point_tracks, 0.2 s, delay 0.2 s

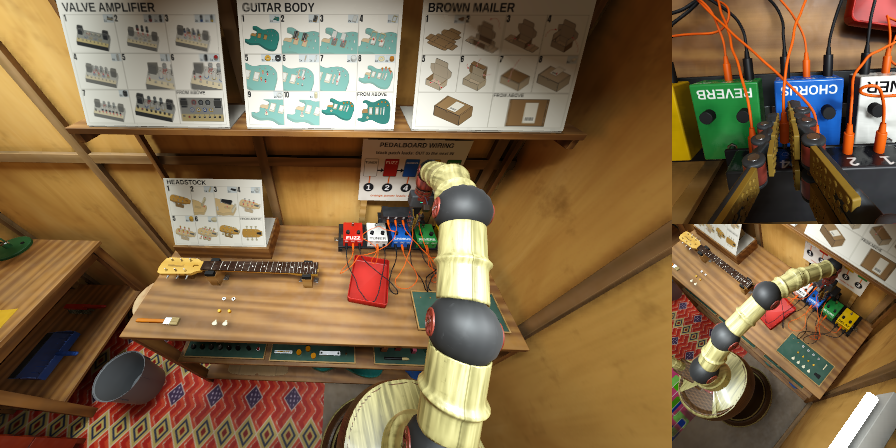R 346 5 1041, 0 72 69, -100 -2 2, 9. Base. Camera 901, 0 -70 -71
0: (418.1, 203.3, 0.958)
1: (414.8, 224.1, 1.041)
2: (408.3, 224.0, 1.042)
base: (0.000, 0.000, 0.000)

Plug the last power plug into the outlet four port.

0: (417.8, 201.4, 0.964)
1: (413.4, 222.1, 1.047)
2: (409.0, 222.0, 1.048)
